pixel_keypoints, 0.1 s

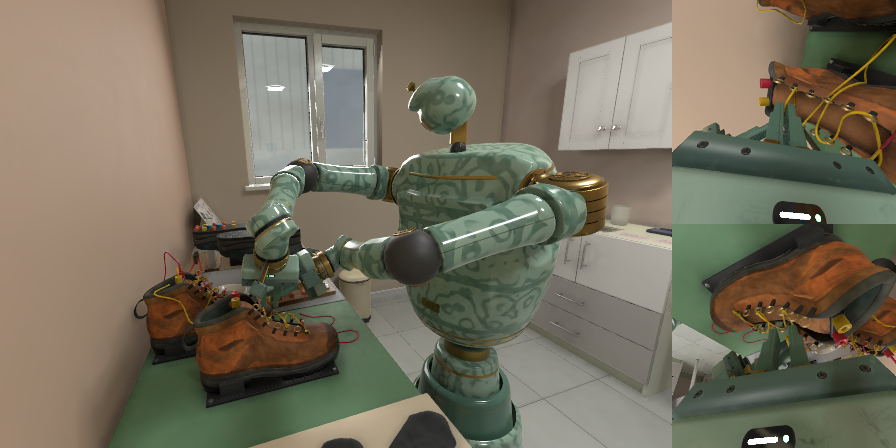R -148 172 684, -15 79 59, -98 -4 -18, 14. L -152 167 728, -87 45 -22, 39 88 26, 4. Base. Camera 1280, -3 -97 -22

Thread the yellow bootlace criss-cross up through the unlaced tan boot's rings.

R436557468442616472426617468 L477567500436608495432599498 B500500500
